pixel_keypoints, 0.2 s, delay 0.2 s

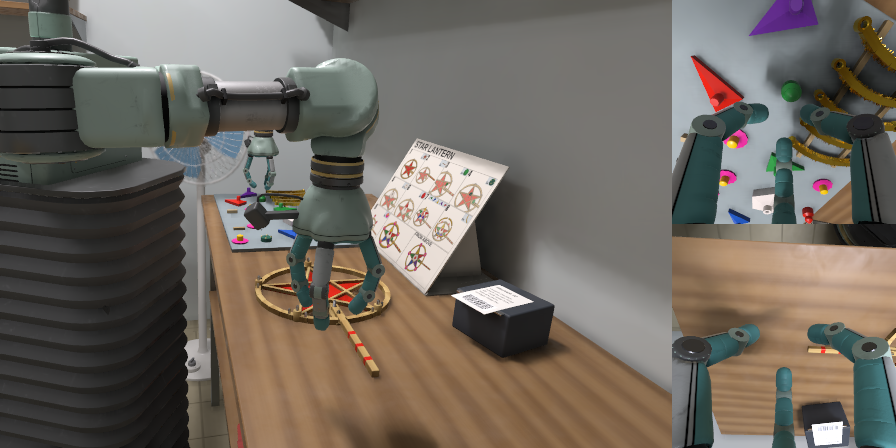R -9 98 618, -6 96 28, 19 -26 95, 53, tips 0 -35 147, 30 17 147, -30 17 147. L -232 -127 1619, -6 96 28, 34 -25 91, 36, tips 0 26 146, 23 -13 147, -23 -13 147. Base. Camera 418, 6 -96 -28

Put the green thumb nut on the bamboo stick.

R499478499486642496498602503t500500500i500500500m500500500 L428382500430436500422441500t500500500i500500500m500500500 B491516498
